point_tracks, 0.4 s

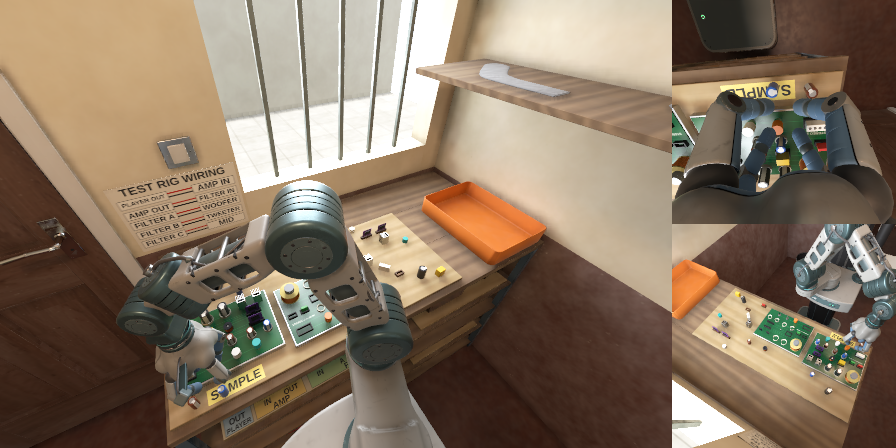R -284 324 595, 1 75 66, -93 -24 29, 42, tips 0 -31 157, 30 0 157, 0 30 157, -30 0 157. Base. Camera 716, 0 -76 -65
0: (184.8, 346.0, 0.516)
1: (216.5, 376.6, 0.586)
2: (194.1, 365.5, 0.604)
3: (0.000, -0.031, 0.157)
4: (0.030, 0.000, 0.157)
5: (0.000, 0.030, 0.157)
6: (-0.030, 0.000, 0.157)
base: (0.000, 0.000, 0.000)

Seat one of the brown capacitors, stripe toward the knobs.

0: (161.9, 371.3, 0.489)
1: (197.7, 399.9, 0.560)
2: (174.3, 388.0, 0.576)
3: (0.000, -0.030, 0.157)
4: (0.031, 0.000, 0.157)
